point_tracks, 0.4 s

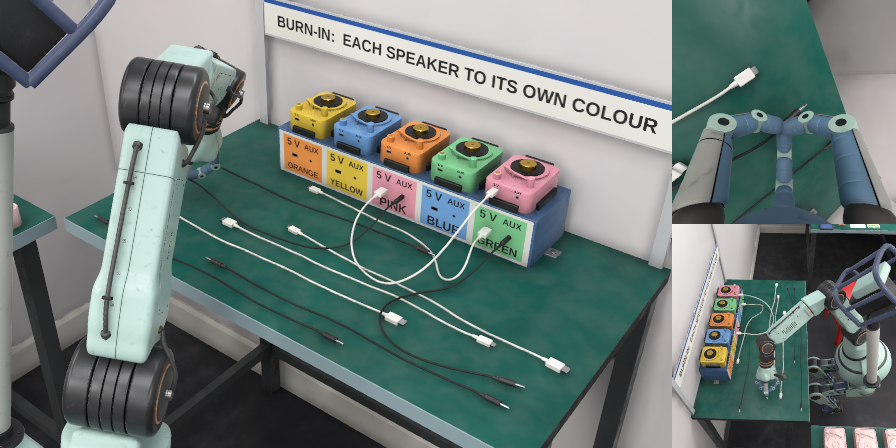R -290 -87 1582, -36 61 70, 17 -70 69, 1, tips 0 -9 132, 5 3 130, -8 5 133. Base. Camera 828, 1 -84 -54
0: (198.1, 133.8, 1.497)
1: (181.1, 180.7, 1.574)
2: (184.3, 173.5, 1.589)
3: (0.000, -0.009, 0.132)
4: (0.005, 0.003, 0.130)
5: (-0.008, 0.005, 0.133)
base: (0.000, 0.000, 0.000)

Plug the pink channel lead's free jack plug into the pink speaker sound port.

0: (201.0, 128.0, 1.485)
1: (183.7, 175.4, 1.563)
2: (186.8, 168.4, 1.577)
3: (0.000, -0.006, 0.130)
4: (0.004, 0.002, 0.130)
5: (-0.003, 0.002, 0.129)
